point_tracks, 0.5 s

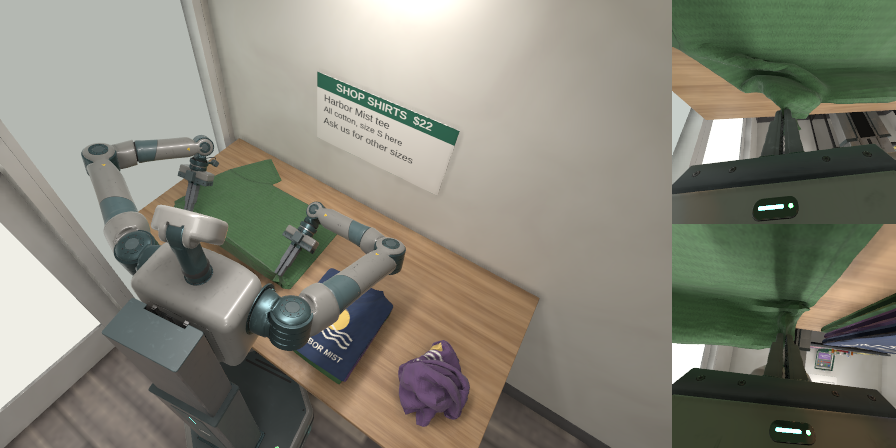R -206 175 1440, -53 84 -13, 82 47 -34, 5. L -576 -55 1538, -30 93 23, 91 35 -24, 4. Base. Camera 1319, 4 -63 -78
0: (296.7, 243.2, 1.456)
1: (276.2, 269.1, 1.444)
2: (281.5, 272.5, 1.436)
10: (194.1, 179.6, 1.510)
11: (190.0, 209.9, 1.535)
12: (185.1, 207.8, 1.541)
base: (0.000, 0.000, 0.000)

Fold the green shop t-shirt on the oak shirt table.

0: (303.0, 240.4, 1.495)
1: (282.1, 264.9, 1.473)
2: (287.6, 268.5, 1.465)
10: (208.9, 177.5, 1.577)
11: (203.3, 206.5, 1.595)
12: (199.2, 204.8, 1.600)
